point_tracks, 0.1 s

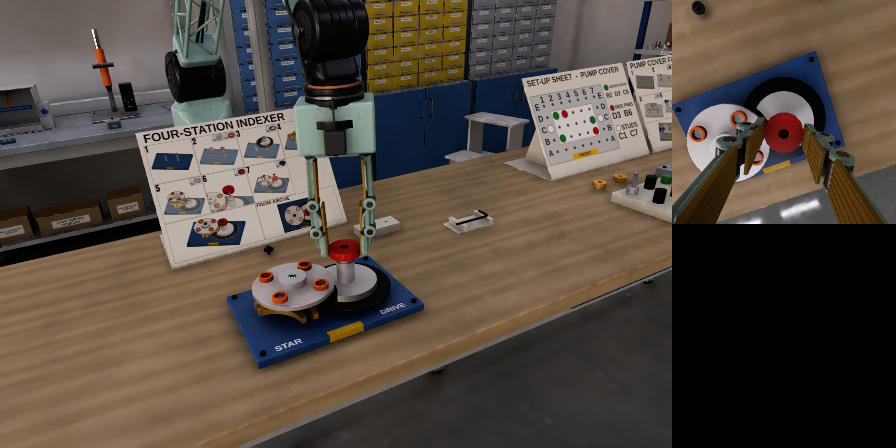R 14 27 809, 7 90 43, 100 -4 -7, 54. Camera 494, -6 -90 -43
0: (338.6, 173.0, 0.757)
1: (321.5, 239.6, 0.811)
2: (364.5, 238.0, 0.806)

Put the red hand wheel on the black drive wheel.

0: (338.9, 174.1, 0.758)
1: (324.6, 240.6, 0.811)
2: (361.3, 238.9, 0.808)
